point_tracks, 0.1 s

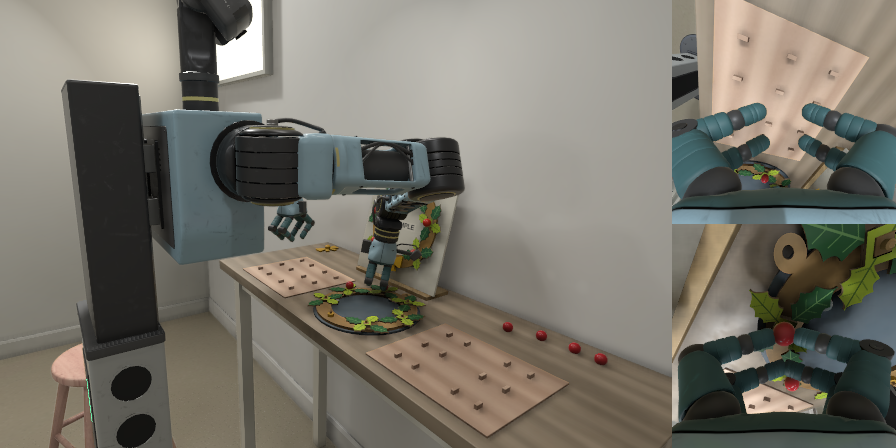R 98 166 1039, -16 96 24, -19 21 -96, 12, tips 19 -14 107, 19 15 108, -19 5 107, -19 -4 107. L -125 52 1196, -1 98 22, 59 -17 79, 30, tips 19 23 109, 19 -23 109, -19 -22 109, -19 23 109. Base. Camera 397, 1 -98 -22
0: (383.4, 244.0, 1.010)
1: (374.9, 287.1, 1.054)
2: (373.6, 291.7, 1.023)
3: (0.019, -0.014, 0.107)
4: (0.019, 0.015, 0.108)
5: (-0.019, 0.005, 0.107)
6: (-0.019, -0.004, 0.107)
10: (290.8, 199.7, 1.169)
11: (297.2, 239.2, 1.215)
12: (285.5, 242.7, 1.176)
13: (0.019, 0.023, 0.109)
14: (0.019, -0.023, 0.109)
15: (-0.019, -0.022, 0.109)
16: (-0.019, 0.023, 0.109)
base: (0.000, 0.000, 0.000)

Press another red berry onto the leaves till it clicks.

0: (383.3, 247.7, 1.012)
1: (374.6, 291.5, 1.050)
2: (373.8, 294.4, 1.031)
3: (0.019, -0.003, 0.099)
4: (0.019, -0.002, 0.095)
5: (-0.019, -0.009, 0.094)
6: (-0.019, 0.011, 0.093)
10: (290.9, 199.8, 1.169)
11: (297.2, 239.2, 1.216)
12: (285.5, 242.8, 1.176)
